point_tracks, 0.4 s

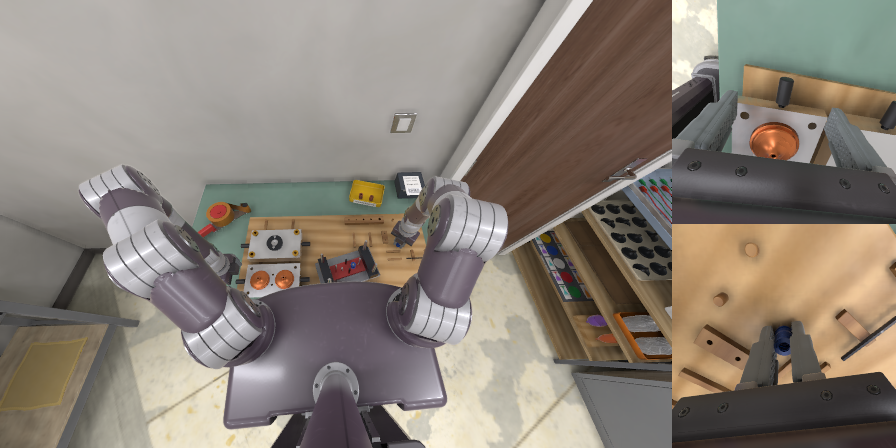R 275 84 973, 0 49 87, 79 53 -30, 19. L -377 199 835, 0 49 87, -3 -87 49, 94. Base. Camera 919, 0 -49 -87
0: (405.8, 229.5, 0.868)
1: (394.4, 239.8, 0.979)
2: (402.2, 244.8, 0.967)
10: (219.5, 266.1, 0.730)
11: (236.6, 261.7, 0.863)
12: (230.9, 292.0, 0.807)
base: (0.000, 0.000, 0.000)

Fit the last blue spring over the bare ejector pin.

0: (408.2, 225.4, 0.842)
1: (398.1, 237.7, 0.949)
2: (402.3, 240.3, 0.943)
